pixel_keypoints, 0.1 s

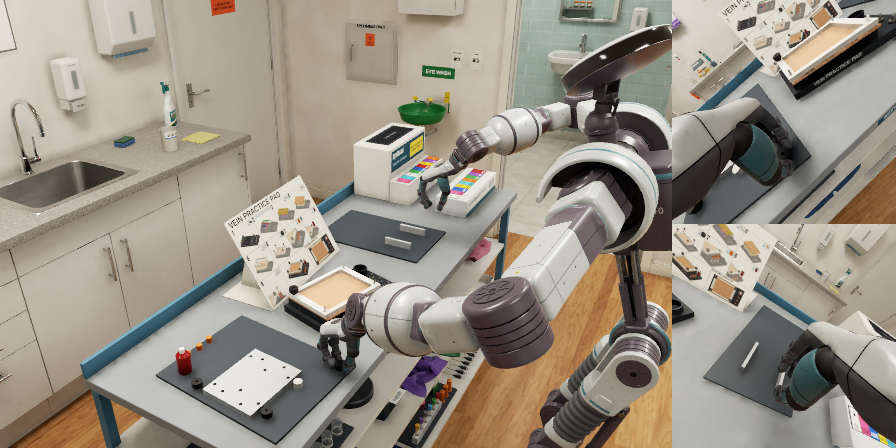R 337 -69 2069, 2 90 43, -83 -22 51, 24, tips 21 35 153, 30 80 155, 6 80 154. L 12 355 1530, 2 90 44, 70 30 -65, 18, tips 22 -38 152, 33 -77 154, 9 -77 154. Base. Camera 1023, -3 -90 -44

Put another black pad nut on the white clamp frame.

R597420500603471499589466501t500499500i500500500m500499500 L502646499507706502500700496t502479493i499510497m500509496 B500500500
